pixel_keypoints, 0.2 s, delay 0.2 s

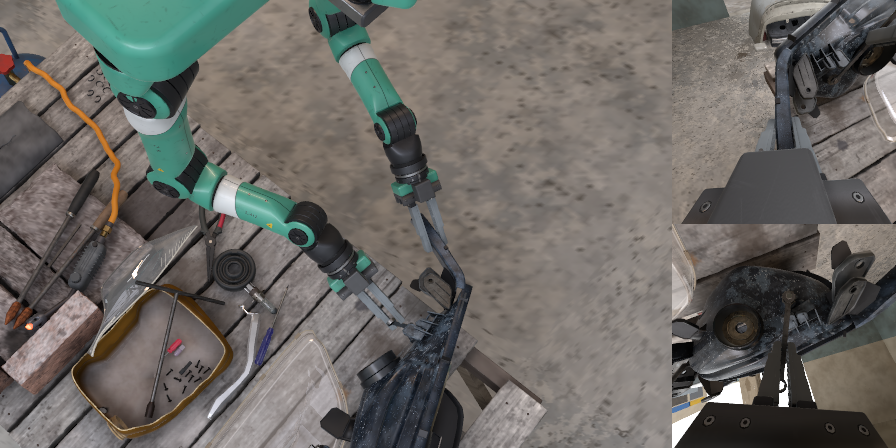R 104 170 1625, 64 70 32, 76 -65 -9, 8. L 188 34 1737, 33 88 33, -89 41 -22, 22. Base. Camera 2559, 1 -39 -92

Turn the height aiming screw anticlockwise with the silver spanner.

R520567499557642498566631500 L578441500590531501604520499 B500500500
